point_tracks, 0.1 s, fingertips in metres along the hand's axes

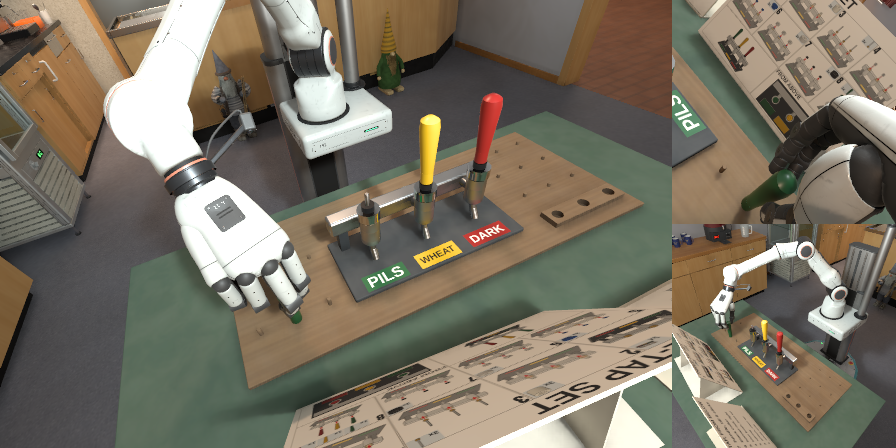R -88 98 505, 15 70 70, 66 46 -59, 32, tips 21 39 177, 34 92 178, 9 93 178, -14 57 94, -30 55 84. Base. Camera 518, -14 -70 -70
0: (254.4, 234.1, 0.421)
1: (270.0, 276.6, 0.520)
2: (288.7, 295.8, 0.489)
3 thumb: (0.021, 0.039, 0.177)
4 index: (0.034, 0.092, 0.178)
5 middle: (0.009, 0.093, 0.178)
6 ring: (-0.014, 0.057, 0.094)
7 little: (-0.030, 0.055, 0.084)
base: (0.000, 0.000, 0.000)

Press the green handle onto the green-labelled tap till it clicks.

0: (254.5, 234.1, 0.420)
1: (271.7, 278.3, 0.517)
2: (286.8, 293.8, 0.492)
3 thumb: (0.021, 0.045, 0.177)
4 index: (0.034, 0.086, 0.178)
5 middle: (0.009, 0.087, 0.178)
6 ring: (-0.014, 0.057, 0.093)
7 little: (-0.029, 0.055, 0.085)
